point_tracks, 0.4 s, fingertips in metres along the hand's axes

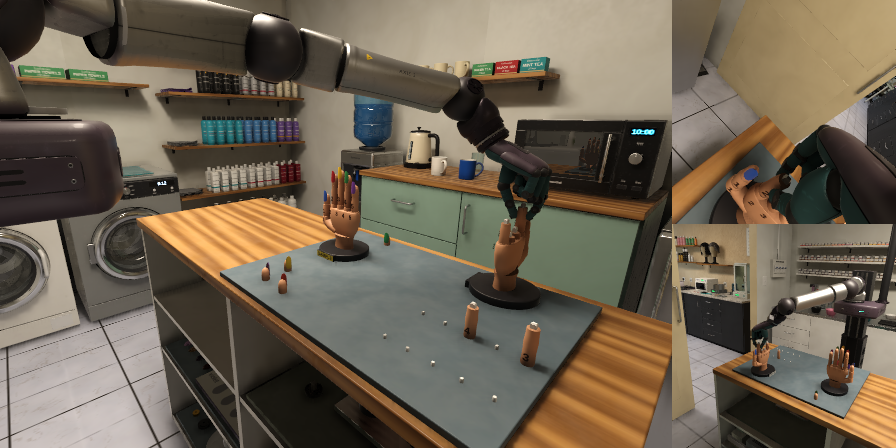R 343 -20 653, 4 97 26, 83 11 -54, 3, tips 16 34 123, 16 59 125, 6 45 63, -10 43 56, -22 42 51. Base. Camera 333, 0 -96 -29
0: (527.5, 145.5, 0.622)
1: (514.1, 211.3, 0.659)
2: (528.1, 212.5, 0.646)
3 thumb: (0.016, 0.034, 0.123)
4 index: (0.016, 0.059, 0.125)
5 middle: (0.006, 0.045, 0.063)
6 ring: (-0.010, 0.043, 0.056)
7 little: (-0.022, 0.042, 0.051)
base: (0.000, 0.000, 0.000)

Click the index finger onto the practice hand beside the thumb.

0: (528.6, 136.9, 0.615)
1: (512.6, 203.7, 0.654)
2: (531.2, 205.1, 0.638)
3 thumb: (0.016, 0.028, 0.123)
4 index: (0.017, 0.065, 0.125)
7 little: (-0.021, 0.041, 0.051)
